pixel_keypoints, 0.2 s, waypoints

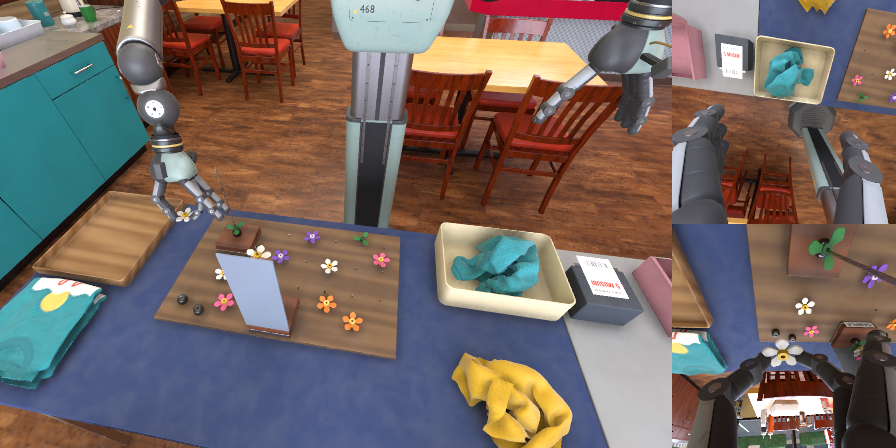R -354 -22 735, 2 91 40, 100 0 -3, 27, tips 0 -24 145, 23 93 137, 0 21 146, -23 94 137. L 449 -192 570, 0 69 72, -99 -8 7, 126, tips 0 76 145, 23 -74 147, 0 -74 147, -23 -74 147. Base. Camera 718, 0 -69 -72

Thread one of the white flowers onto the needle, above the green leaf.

R328376447336460451351457454t500503499i500500500m500495499r500500500 L791230500 B500500500
